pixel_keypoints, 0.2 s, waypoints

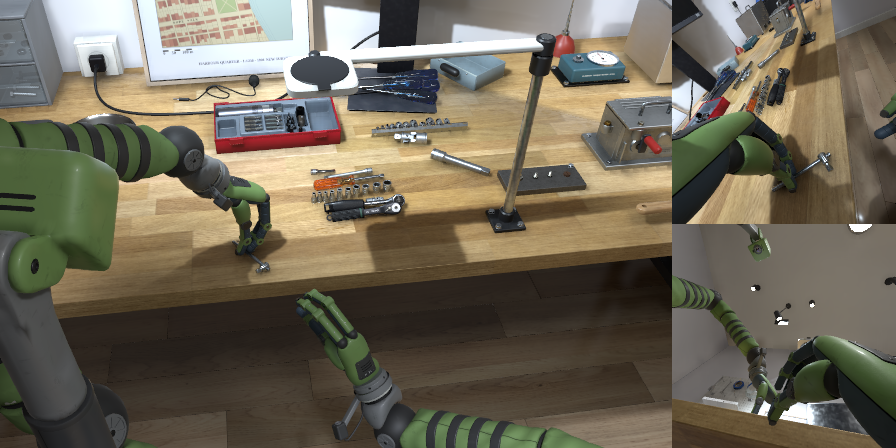R -51 140 1109, -67 -63 38, 11 -59 -80, 26, tips 15 21 147, 23 62 144, 6 61 143. L -160 37 1186, -7 78 62, -75 37 -55, 1, tips 15 -31 146, 23 -47 143, 6 -46 143. Camera 1628, 0 -75 -66

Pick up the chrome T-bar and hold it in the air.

R518701500468635502470613498t500500500i500500500m500500500 L420462483416546486424542483t500494500i499502499m500502499
